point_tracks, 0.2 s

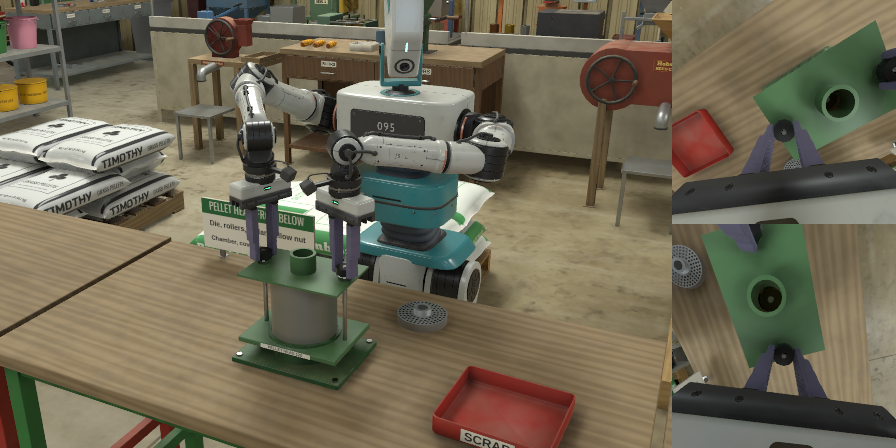R -157 60 1616, 0 93 37, -76 24 -60, 34. L 18 92 1535, 1 93 37, -66 -28 70, 34. Base. Camera 879, -1 -93 -37
0: (260.3, 198.6, 1.572)
1: (272.7, 247.3, 1.633)
2: (252.2, 253.9, 1.600)
10: (343.6, 213.4, 1.491)
11: (335.1, 263.4, 1.554)
12: (352.6, 271.8, 1.516)
base: (0.000, 0.000, 0.000)

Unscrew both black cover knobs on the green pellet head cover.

0: (260.3, 198.2, 1.572)
1: (266.0, 248.8, 1.623)
2: (259.1, 251.6, 1.609)
10: (343.7, 213.2, 1.491)
11: (335.8, 264.4, 1.549)
12: (352.0, 270.5, 1.521)
